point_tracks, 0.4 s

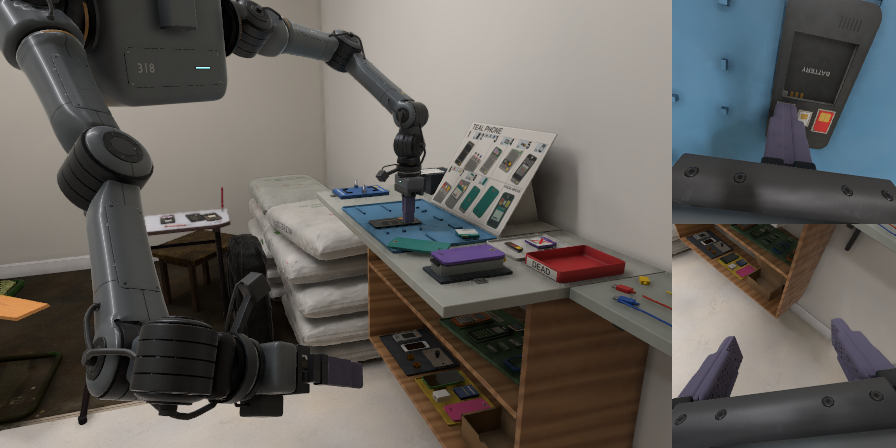R -21 190 604, 61 31 73, 79 -25 -55, 94. L 207 -17 1402, 3 96 28, -27 -26 93, 0. Base. Camera 412, -3 -96 -28
0: (245.9, 368.4, 0.516)
1: (284.1, 380.9, 0.636)
2: (356.1, 373.6, 0.572)
10: (407.8, 175.4, 1.369)
11: (406.0, 216.0, 1.412)
12: (408.8, 217.8, 1.393)
base: (0.000, 0.000, 0.000)

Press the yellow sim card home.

0: (243.4, 368.9, 0.514)
1: (282.1, 381.5, 0.634)
2: (354.1, 374.2, 0.570)
10: (407.5, 176.7, 1.369)
11: (405.5, 217.2, 1.413)
12: (408.3, 219.0, 1.394)
